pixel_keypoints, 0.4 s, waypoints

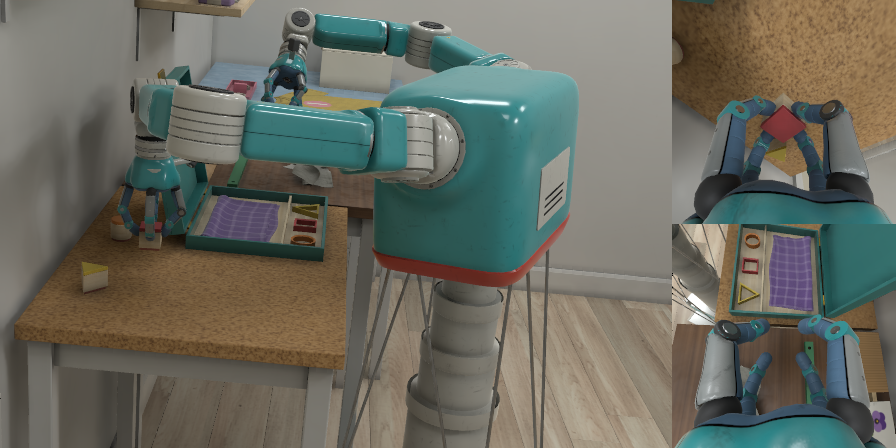R -117 -241 2017, -16 89 -44, -80 15 59, 46, tips 0 -30 123, 29 0 123, 0 30 123, -30 0 123. L -299 9 1555, -9 94 33, 99 5 13, 27, tips 0 20 122, 21 0 122, 0 -21 122, -20 0 122. Base. Camera 634, 10 -94 -33

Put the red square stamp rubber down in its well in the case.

R454259500456323500432333500t500500500i500500499m500500500r499500500 L361367535368471534348470535t500475484i465500476m500535476r534500475 B500500500
